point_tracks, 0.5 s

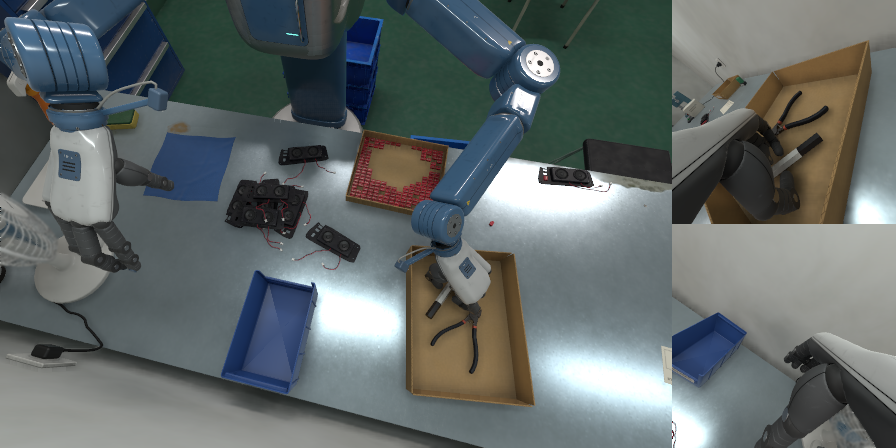R -351 -4 566, 2 37 93, -22 91 -36, 136, tips 21 -15 175, 30 148 177, 6 149 178, -18 150 173, -40 147 146. L 294 183 814, 4 39 92, -71 -63 30, 16, tips 24 -41 153, 24 -95 155, 9 -62 102, -14 -58 92, -30 -56 82. Camera 830, -2 -38 -93
0: (98.8, 190.7, 0.455)
1: (164.3, 185.0, 0.594)
2: (127.2, 261.1, 0.538)
3: (0.021, -0.015, 0.175)
4: (0.030, 0.148, 0.177)
5: (0.006, 0.149, 0.178)
6: (-0.018, 0.150, 0.173)
7: (-0.040, 0.147, 0.146)
10: (460.0, 281.6, 0.704)
11: (439.3, 286.5, 0.819)
12: (450.6, 296.0, 0.808)
13: (0.024, -0.041, 0.153)
14: (0.024, -0.095, 0.155)
15: (0.009, -0.062, 0.102)
16: (-0.014, -0.058, 0.092)
17: (-0.030, -0.056, 0.082)

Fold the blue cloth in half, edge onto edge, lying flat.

0: (98.8, 190.8, 0.455)
1: (164.3, 185.0, 0.594)
2: (127.2, 261.1, 0.538)
10: (461.9, 280.5, 0.692)
11: (440.4, 285.3, 0.808)
12: (452.3, 295.4, 0.797)
13: (0.024, -0.038, 0.154)
14: (0.024, -0.094, 0.156)
15: (0.008, -0.062, 0.105)
16: (-0.015, -0.058, 0.092)
17: (-0.029, -0.055, 0.083)
